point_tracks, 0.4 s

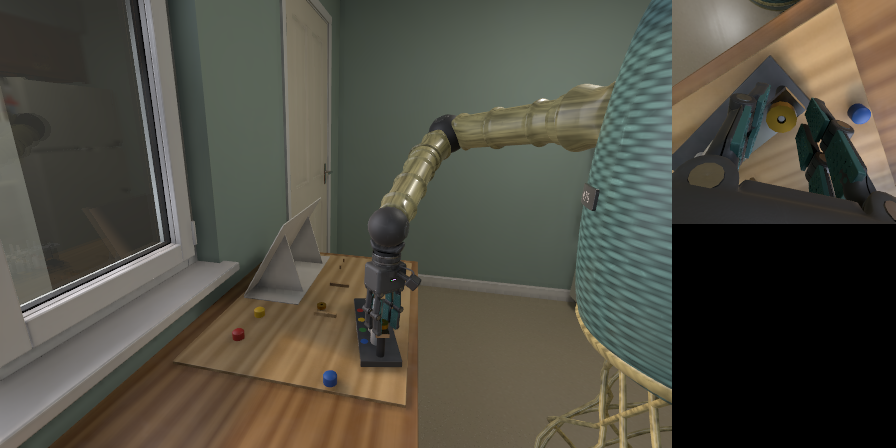R 108 227 779, -2 96 29, -86 13 -50, 40. Base. Camera 563, 1 -96 -28
0: (384.3, 272.8, 0.745)
1: (391.0, 316.1, 0.794)
2: (370.9, 323.2, 0.764)
base: (0.000, 0.000, 0.000)

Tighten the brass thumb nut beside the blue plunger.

0: (384.3, 271.8, 0.745)
1: (381.6, 311.8, 0.808)
2: (381.1, 325.9, 0.751)
